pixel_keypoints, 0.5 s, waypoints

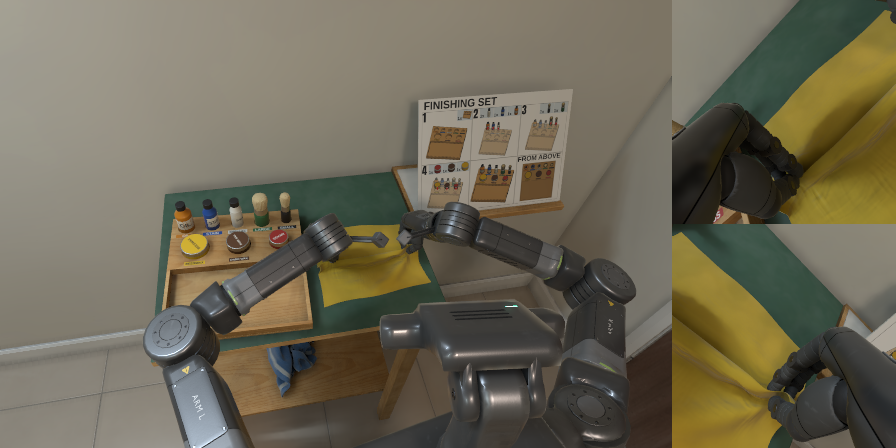R 174 55 1036, -5 65 76, -34 -72 60, 0, tips 16 39 122, 23 52 125, 6 51 123, -10 43 56, -22 42 51. L -8 74 1008, -5 66 75, 0 75 -66, 0, tips 15 -38 122, 24 -45 124, 6 -43 123, -10 -43 56, -22 -42 51. Base. Camera 842, 5 -66 -75

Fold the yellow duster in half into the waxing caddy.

R582473487574529488569520488t501511496i499492497m500497498r500500500l500500500 L499485486496543487496532487t502488496i498504498m500503498r500500500l501501500 B500500500
